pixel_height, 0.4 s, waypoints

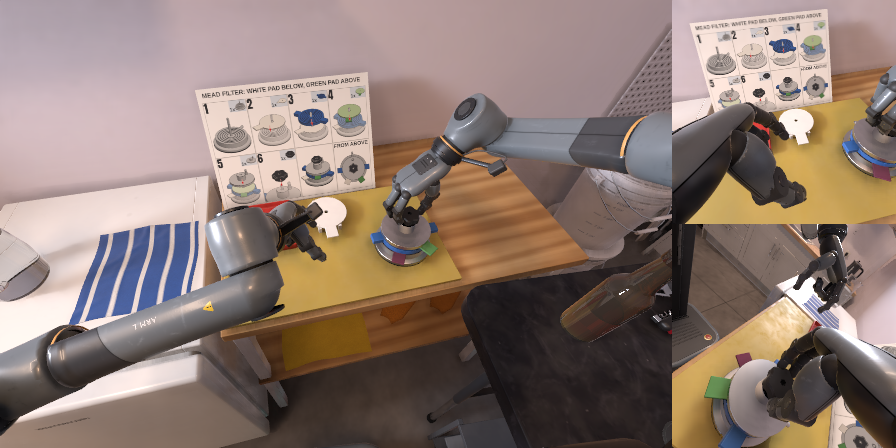R 159 505 454, -1 100 0, -94 -1 -34, 39, tips 16 19 123, 26 75 124, 6 74 124, -13 40 64. L -43 473 359, 50 86 11, 35 -8 -93, 42, tips 17 -6 124, 27 -86 125, 6 -44 75, -13 -40 66. Base. Head -5 50. Camera 627, 0 77 64, 100 0 0

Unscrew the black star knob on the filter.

R409213121500398500485t504529492i499483496m500484495r500500495 L312238154500500500499t500500500i500500500m500500500r500500500 E500499
